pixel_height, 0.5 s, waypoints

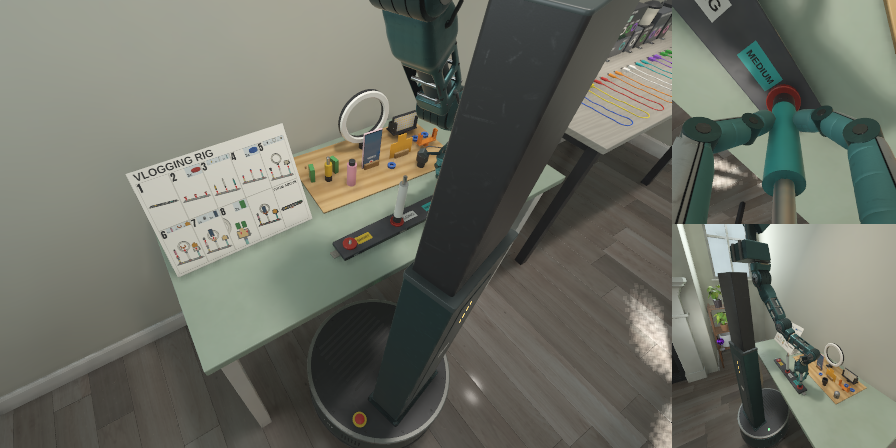R 341 763 822, 0 100 0, 54 0 84, 19, tips 0 -17 151, 15 9 151, -16 9 151. Base. Camera 846, 0 76 65, 100 0 0

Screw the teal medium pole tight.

R445184083500624500496t500526483i468482475m533481474 B500500500
